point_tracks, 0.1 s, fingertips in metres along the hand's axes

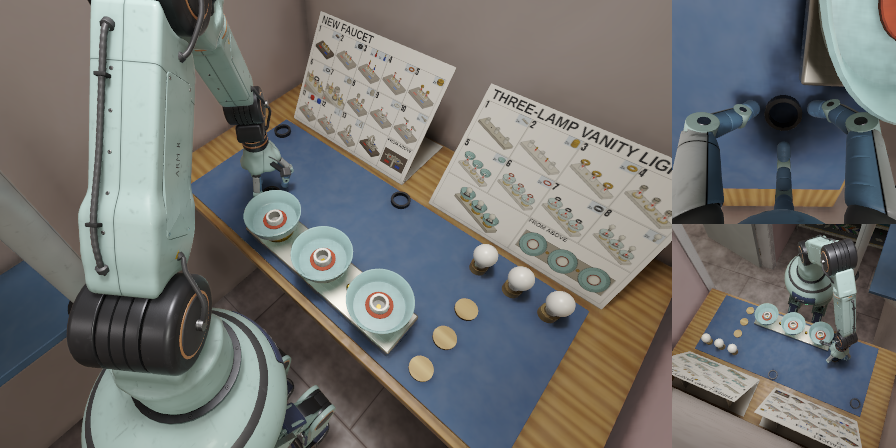R -175 -96 921, 5 57 82, -95 29 -15, 62, tips 0 -39 147, 34 19 146, -34 19 146. Base. Camera 743, -4 -57 -82
0: (257.9, 152.5, 0.823)
1: (283.4, 182.1, 0.927)
2: (252.8, 190.6, 0.915)
3 thumb: (0.000, -0.039, 0.147)
4 index: (0.034, 0.019, 0.146)
5 middle: (-0.034, 0.019, 0.146)
base: (0.000, 0.000, 0.000)

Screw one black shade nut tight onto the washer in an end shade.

0: (258.7, 155.0, 0.829)
1: (283.9, 184.1, 0.934)
2: (253.6, 192.5, 0.922)
4 index: (0.035, 0.019, 0.146)
